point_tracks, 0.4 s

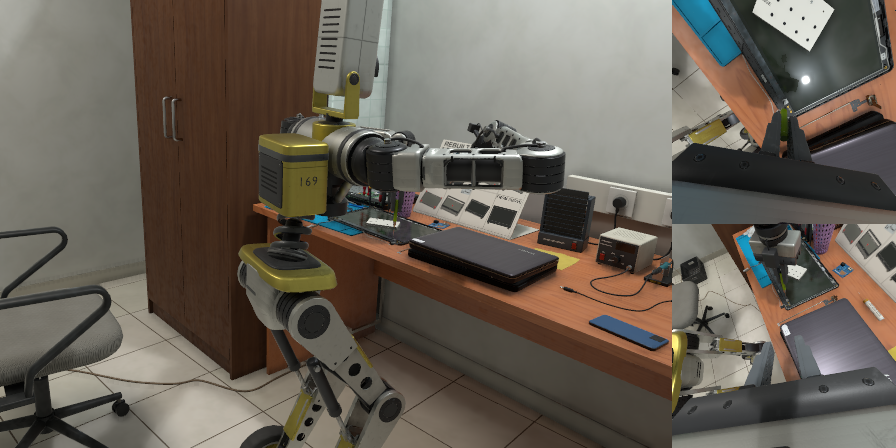R 311 -108 1516, -38 48 79, 87 -11 48, 30. L 188 -52 1780, -7 95 31, 100 6 3, 10. Base. Camera 1320, 4 -96 -29
0: (477.6, 156.4, 1.421)
1: (444.3, 183.1, 1.504)
2: (458.8, 181.7, 1.528)
10: (399.0, 168.9, 1.743)
11: (400.0, 206.7, 1.781)
12: (390.4, 206.2, 1.780)
base: (0.000, 0.000, 0.000)

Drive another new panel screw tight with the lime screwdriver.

0: (477.6, 156.7, 1.421)
1: (444.3, 183.3, 1.504)
2: (458.7, 182.0, 1.528)
10: (398.1, 169.9, 1.744)
11: (396.6, 207.0, 1.787)
12: (392.5, 208.0, 1.774)
